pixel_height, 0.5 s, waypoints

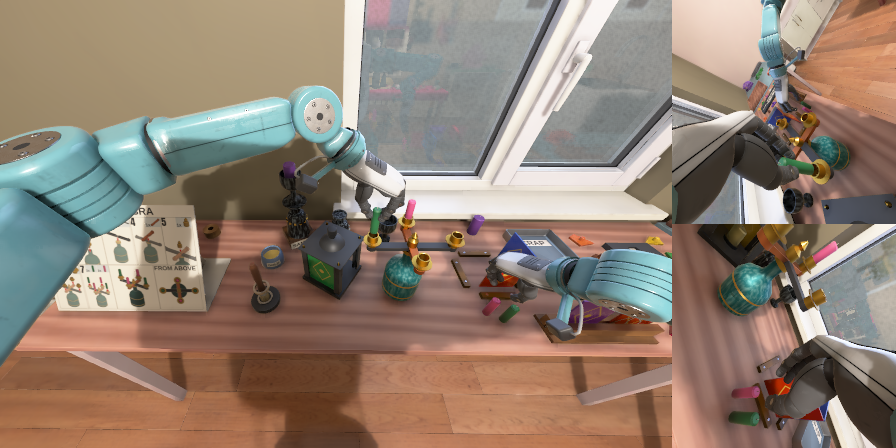R 372 432 272, 28 95 12, -37 0 93, 30, tips 15 24 125, 21 69 126, 4 69 125. L 82 282 344, 6 97 23, -99 3 14, 9, tips 14 -32 124, 20 -55 126, 3 -57 125. Base. Head 0 42. Camera 547, 0 67 74, 100 0 0

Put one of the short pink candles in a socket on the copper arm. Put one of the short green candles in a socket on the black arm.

R501294090500505499501t500500500i500500500m500500500 L377213265500500500491t504481494i499514494m501505499 B500500500
